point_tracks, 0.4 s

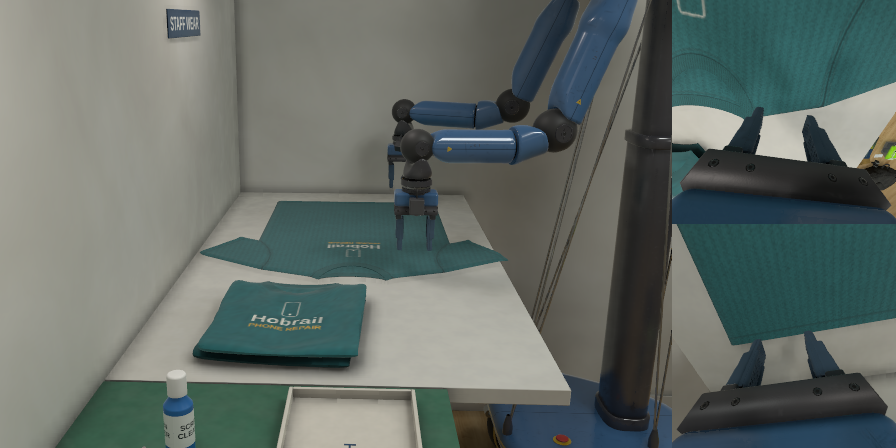R 206 -125 2245, -1 96 27, -100 -2 4, 56. L 178 45 1634, 0 96 26, 100 2 -5, 56. Base. Camera 559, 0 -96 -27
0: (402.2, 144.4, 2.213)
1: (413.3, 182.9, 2.243)
2: (388.8, 182.5, 2.247)
10: (415.1, 191.2, 1.603)
11: (430.2, 243.2, 1.633)
12: (396.6, 242.7, 1.636)
base: (0.000, 0.000, 0.000)

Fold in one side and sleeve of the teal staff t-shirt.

0: (402.1, 150.2, 2.217)
1: (413.2, 188.5, 2.247)
2: (388.8, 188.1, 2.250)
10: (414.6, 198.6, 1.611)
11: (429.7, 250.2, 1.641)
12: (396.2, 249.6, 1.644)
